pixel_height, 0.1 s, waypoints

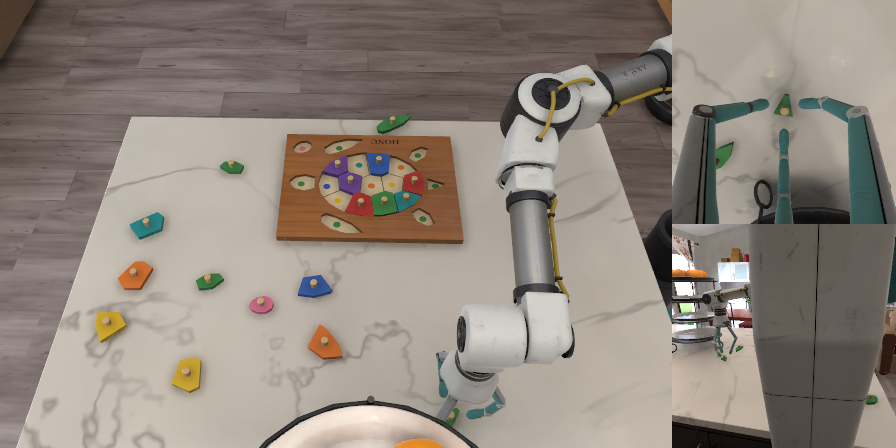R 193 972 330, 0 100 0, 33 1 -95, 50, tips 0 -31 199, 27 15 200, -27 16 200. Base. Camera 1013, 0 80 60, 100 0 0

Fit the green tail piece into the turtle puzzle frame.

R450410039500499500499t500502500i498499500m502498500 B500500500
